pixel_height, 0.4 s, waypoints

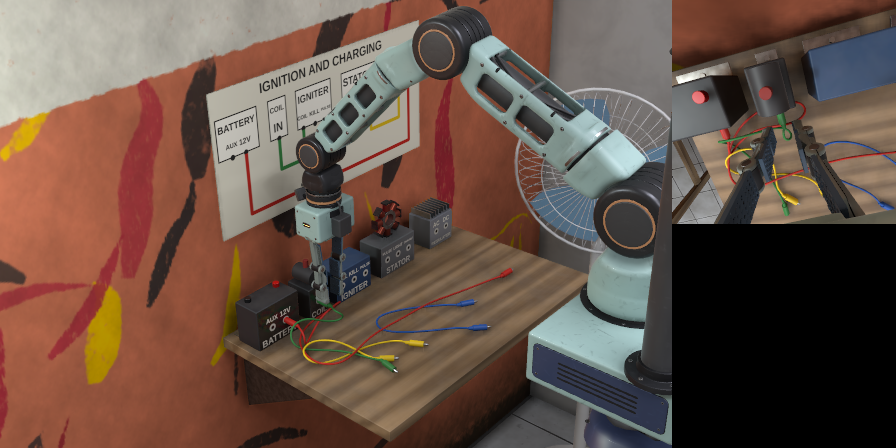R -55 908 1499, 0 100 0, 68 0 73, 26. Base. Camera 986, -2 46 89, 100 5 0

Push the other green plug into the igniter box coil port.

R338286093500453500500 B500500500
